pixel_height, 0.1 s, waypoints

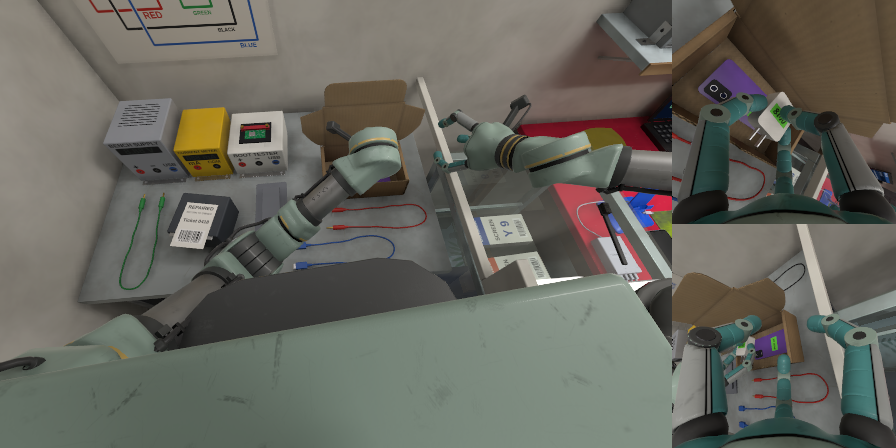R 250 466 452, -35 57 74, 46 79 -40, 59, tips 0 -37 147, 33 19 146, -33 19 146. L 73 525 479, 5 71 70, 4 -70 71, 25, tips 0 4 145, 26 -15 146, -24 -14 146. Base. Head -10 62. Camera 649, 0 89 46, 100 0 0

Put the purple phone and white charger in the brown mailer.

R448139183499501500501t500500500i500500500m500500500 L362155076500499500484t500499500i477505491m522505491 B500500500 E500499
